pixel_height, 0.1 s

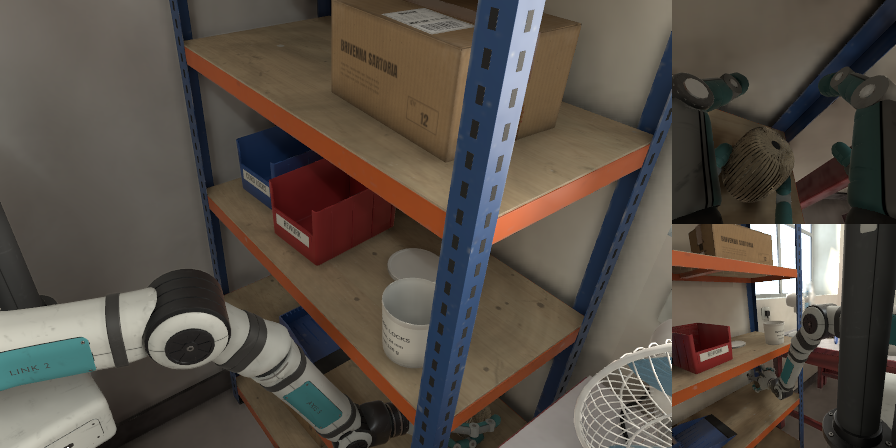R 264 850 632, 94 11 32, 27 30 -91, 112, tips 0 -64 147, 59 -19 146, 36 50 146, -40 54 146, -63 -20 146. Camera 947, 0 57 82, 100 -1 0

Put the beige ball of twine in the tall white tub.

R472400097500500500481t500506500i491503500m495493500r507491500l511503500
